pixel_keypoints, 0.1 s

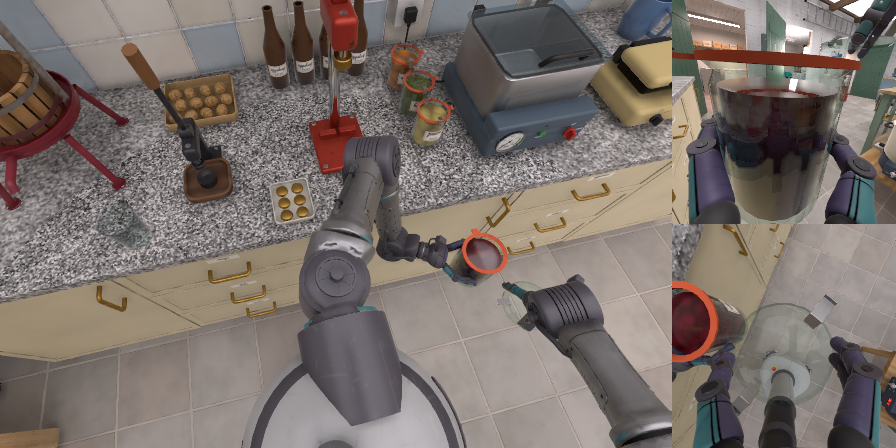R 331 140 590, 28 19 94, 67 67 -33, 78, tips 0 -47 97, 8 42 97, -8 42 97. L 284 83 709, 95 25 -18, -30 86 -40, 76, tips 0 38 97, 8 -50 96, -8 -50 96. Camera 762, 0 -45 -89

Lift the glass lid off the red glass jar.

R717633535680603523717661529t500530503i500478500m500477500 L573513526627556536630505526t500459490i500522505m500528505
